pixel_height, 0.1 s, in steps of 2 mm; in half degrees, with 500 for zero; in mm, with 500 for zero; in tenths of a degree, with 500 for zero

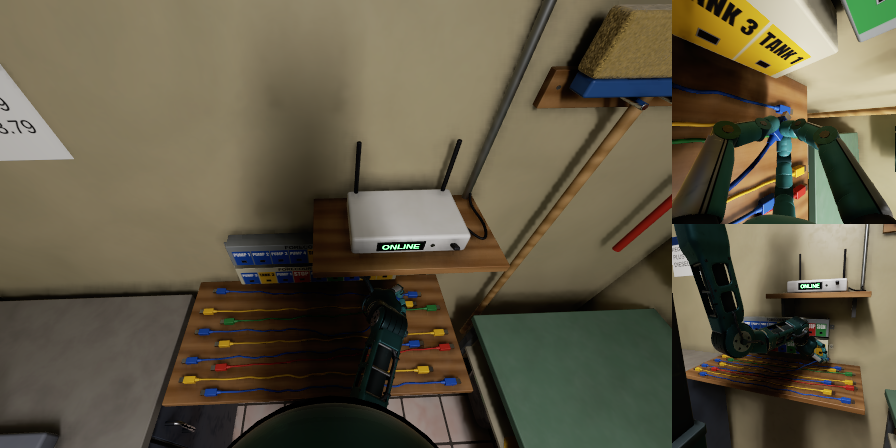R 185 771 429, 56 58 59, 83 -43 -36, 6, tips 0 -15 151, 2 1 150, -14 8 151. Base. Camera 1733, 0 73 68, 100 0 0

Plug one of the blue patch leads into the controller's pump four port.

R389292482503481499494t499514493i497497498m514486490 B500500500
